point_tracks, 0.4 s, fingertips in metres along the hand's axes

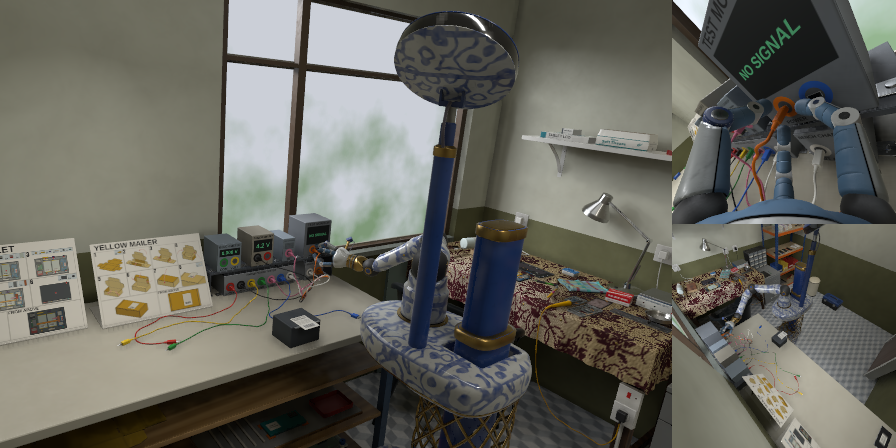R -77 115 2157, -89 -25 38, 2 81 59, 31, tips 0 -24 146, 20 12 146, -21 12 146. Base. Camera 818, 9 -96 -26
0: (342.0, 257.6, 2.111)
1: (316.8, 245.1, 2.141)
2: (317.4, 254.4, 2.172)
3 thumb: (0.000, -0.024, 0.146)
4 index: (0.020, 0.012, 0.146)
5 middle: (-0.021, 0.012, 0.146)
base: (0.000, 0.000, 0.000)

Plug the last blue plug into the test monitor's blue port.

0: (351.2, 256.7, 2.093)
1: (325.5, 244.9, 2.127)
2: (326.3, 254.5, 2.156)
4 index: (0.021, 0.012, 0.147)
